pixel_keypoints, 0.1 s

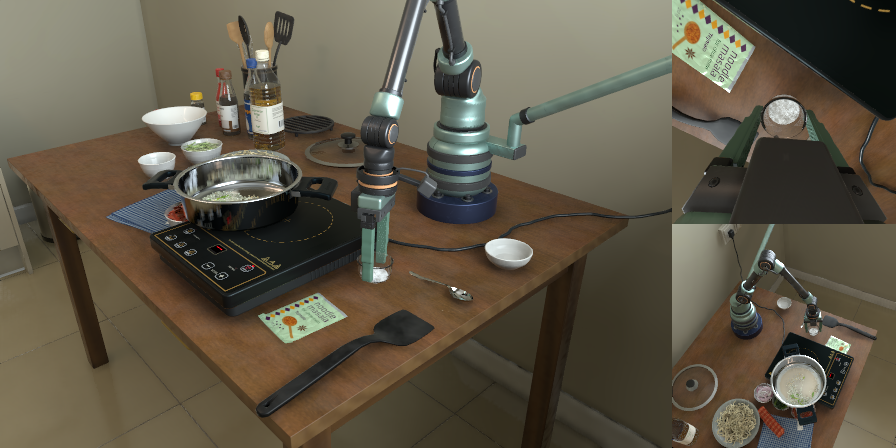R 66 70 985, -1 92 40, 38 -37 85, 62. Camera 556, -3 -89 -45

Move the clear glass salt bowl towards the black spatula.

R543452503527564485540547482
